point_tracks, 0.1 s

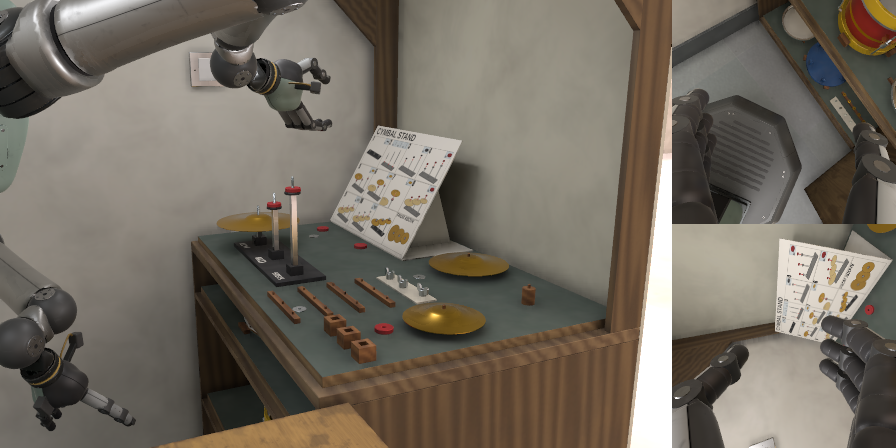R -31 -239 1259, 59 10 80, -16 99 0, 67, tips 0 -43 145, 23 42 147, 0 42 147, -23 42 147. L -438 341 1156, 21 68 70, 96 -1 -28, 126, tips 0 76 145, 23 -74 147, 0 -74 147, -23 -74 147. Base. Camera 1254, -1 -97 -24
0: (277.9, 82.4, 1.162)
1: (322.4, 77.2, 1.259)
2: (315.1, 121.5, 1.258)
3: (0.000, -0.043, 0.145)
4: (0.023, 0.042, 0.147)
5: (0.000, 0.042, 0.147)
6: (-0.023, 0.042, 0.147)
10: (54.4, 380.2, 1.072)
11: (124.6, 417.9, 1.135)
12: (54.4, 411.6, 1.176)
13: (0.000, 0.076, 0.145)
14: (0.023, -0.074, 0.147)
15: (0.000, -0.074, 0.147)
16: (-0.023, -0.074, 0.147)
base: (0.000, 0.000, 0.000)

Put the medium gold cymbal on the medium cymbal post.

0: (301.6, 87.8, 1.159)
1: (344.8, 85.5, 1.258)
2: (334.9, 132.2, 1.252)
3: (0.000, -0.045, 0.145)
4: (0.023, 0.045, 0.147)
5: (0.000, 0.045, 0.147)
6: (-0.023, 0.045, 0.147)
10: (54.4, 380.0, 1.072)
11: (124.5, 417.7, 1.136)
12: (54.3, 411.5, 1.177)
